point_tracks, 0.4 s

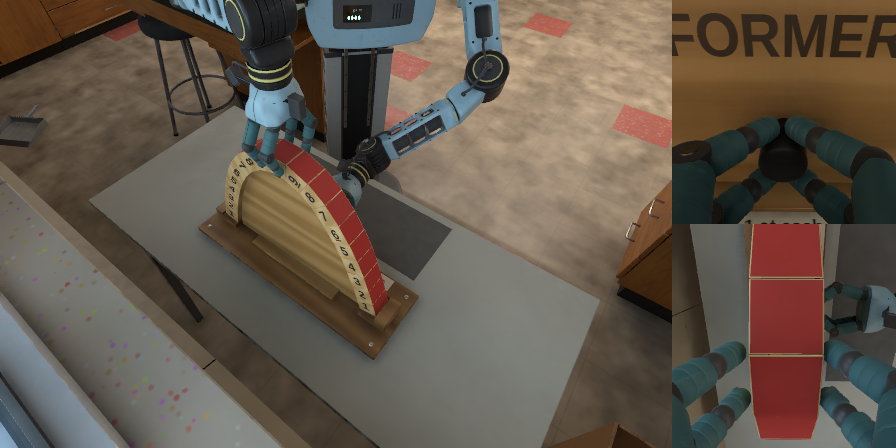R -85 -115 633, 2 62 79, 61 -63 48, 48, tips 18 -32 130, 19 32 131, -19 32 131, -19 -32 131. L -44 -4 854, -60 72 -33, -79 -48 39, 3, tips 19 8 130, 19 -11 130, -19 -10 131, -19 10 130. Base. Camera 1520, -1 -61 -79
0: (272.0, 86.9, 0.539)
1: (268.2, 164.3, 0.617)
2: (296.3, 141.6, 0.649)
3: (0.018, -0.032, 0.130)
4: (0.019, 0.032, 0.131)
5: (-0.019, 0.032, 0.131)
6: (-0.019, -0.032, 0.131)
10: (347.6, 183.4, 0.894)
11: (311.2, 218.6, 0.858)
12: (319.1, 223.5, 0.850)
13: (0.019, 0.008, 0.130)
14: (0.019, -0.011, 0.130)
15: (-0.019, -0.010, 0.131)
16: (-0.019, 0.010, 0.130)
base: (0.000, 0.000, 0.000)

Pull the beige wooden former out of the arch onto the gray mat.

0: (272.3, 86.8, 0.539)
1: (268.4, 164.1, 0.617)
2: (296.4, 141.6, 0.649)
5: (-0.019, 0.033, 0.131)
6: (-0.019, -0.031, 0.131)
10: (351.0, 180.3, 0.900)
11: (315.5, 215.4, 0.864)
12: (322.4, 219.7, 0.856)
13: (0.018, -0.001, 0.126)
14: (0.019, 0.002, 0.124)
15: (-0.019, 0.005, 0.124)
16: (-0.019, -0.004, 0.123)
base: (0.000, 0.000, 0.001)
